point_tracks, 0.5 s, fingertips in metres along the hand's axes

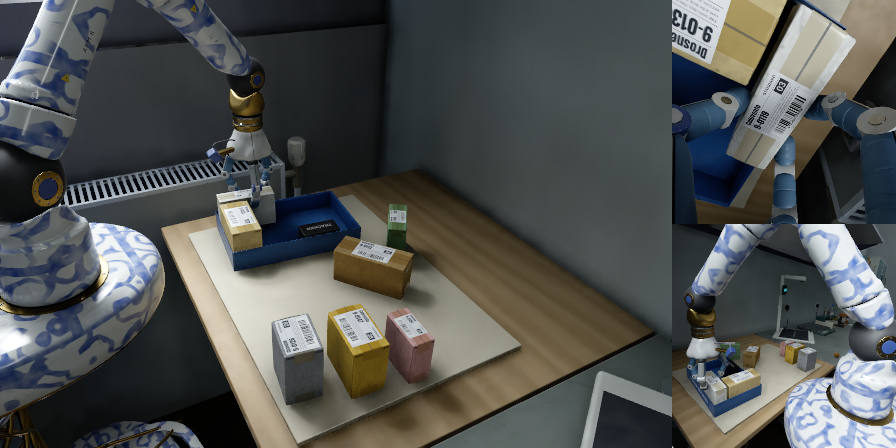R -182 -66 1132, -4 86 51, -35 -49 80, 39, tips 0 -36 147, 20 12 145, -20 12 145. Base. Camera 636, 2 -85 -53
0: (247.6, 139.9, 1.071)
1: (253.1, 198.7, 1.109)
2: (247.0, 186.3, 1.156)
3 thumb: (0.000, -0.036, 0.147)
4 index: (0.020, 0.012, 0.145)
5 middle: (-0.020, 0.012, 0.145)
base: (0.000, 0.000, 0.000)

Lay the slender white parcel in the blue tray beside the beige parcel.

0: (247.2, 144.1, 1.076)
1: (252.7, 202.5, 1.114)
2: (246.7, 190.0, 1.161)
3 thumb: (0.000, -0.037, 0.146)
4 index: (0.021, 0.012, 0.145)
5 middle: (-0.021, 0.012, 0.145)
